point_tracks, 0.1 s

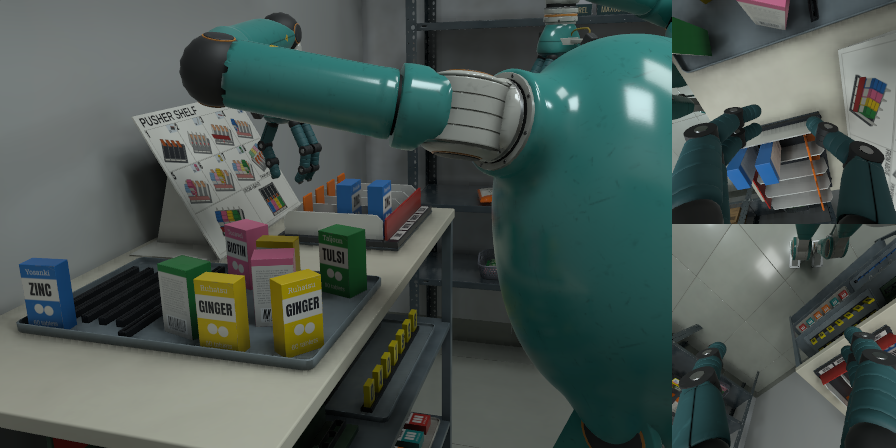R 417 -225 1322, 4 96 27, -86 18 -48, 126, tips 0 -75 146, 12 74 147, -12 74 147. L -82 -93 1238, 5 96 26, -78 -12 62, 50, tips 0 34 146, 12 -33 147, -12 -33 147. Base. Camera 400, -4 -96 -27
0: (558.6, 37.9, 1.289)
1: (582.3, 100.1, 1.357)
2: (527.8, 107.3, 1.287)
3: (0.000, -0.075, 0.146)
4: (0.012, 0.074, 0.147)
5: (-0.012, 0.074, 0.147)
10: (283.3, 102.1, 1.206)
11: (274.1, 169.1, 1.260)
12: (303.1, 172.2, 1.216)
13: (0.000, 0.034, 0.146)
14: (0.012, -0.033, 0.147)
15: (-0.012, -0.033, 0.147)
base: (0.000, 0.000, 0.000)

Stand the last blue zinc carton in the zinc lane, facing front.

0: (558.5, 38.1, 1.289)
1: (582.2, 100.2, 1.358)
2: (527.7, 107.5, 1.287)
10: (251.3, 106.1, 1.165)
11: (245.5, 174.6, 1.222)
12: (269.0, 179.3, 1.170)
13: (0.000, 0.035, 0.146)
